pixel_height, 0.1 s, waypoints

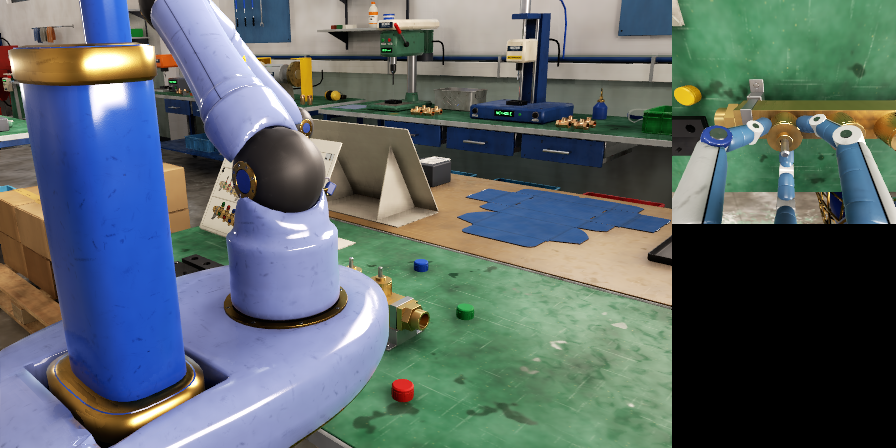R -83 409 1117, 0 100 0, 27 0 -96, 33, tips 0 -24 146, 23 11 147, -19 15 147. Base. Camera 506, -1 30 95, 100 3 0

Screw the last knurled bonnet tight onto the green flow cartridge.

R299252098500531499486t500512495i481493492m515485491 B500500500
